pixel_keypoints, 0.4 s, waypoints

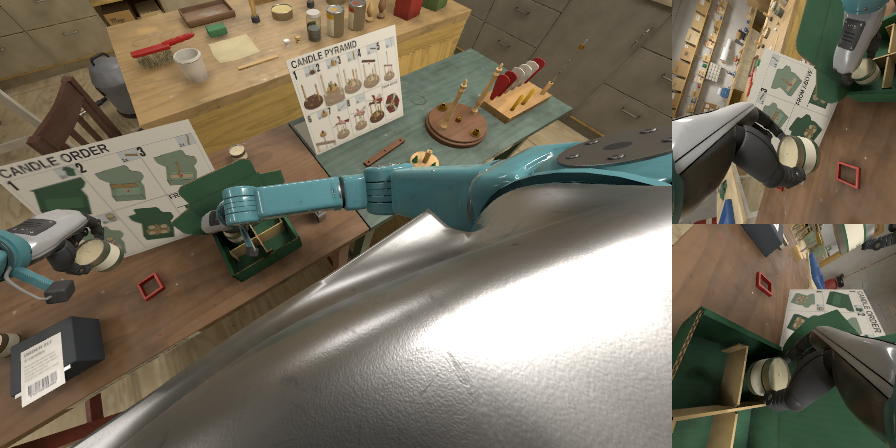R -282 12 624, -1 14 99, -100 2 -1, 32, tips 15 15 124, 15 78 125, 7 45 63. L -451 49 421, -32 46 83, 8 88 -46, 32, tips 15 -13 124, 15 -76 125, 6 -45 63. Base. Camera 649, 0 -46 -89

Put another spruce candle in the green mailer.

R380505555408512545395512545t500514498i501486498m500500500 L209492499252553508260524491t501486498i501513498m500500500
